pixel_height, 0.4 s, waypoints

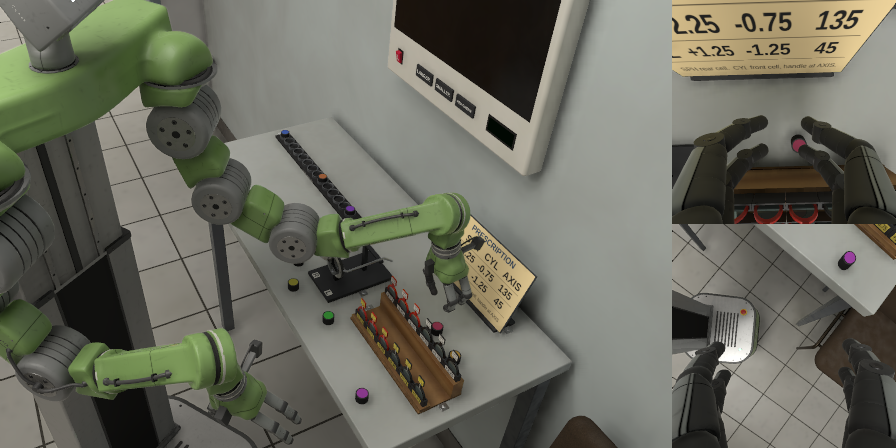R -117 995 651, 19 95 25, 92 -9 -39, 126, tips 18 -74 147, 18 74 147, -18 74 147, -18 -74 147. L 276 1019 980, 17 98 8, 42 0 -91, 36, tips 18 26 147, 18 -26 146, -18 -26 147, -18 26 147. Base. Camera 1100, 2 64 77, 100 -3 0

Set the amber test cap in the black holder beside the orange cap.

R254415105500500500500 L464342053494508512501t500500500i500500500m500501499r500500500 B500500500
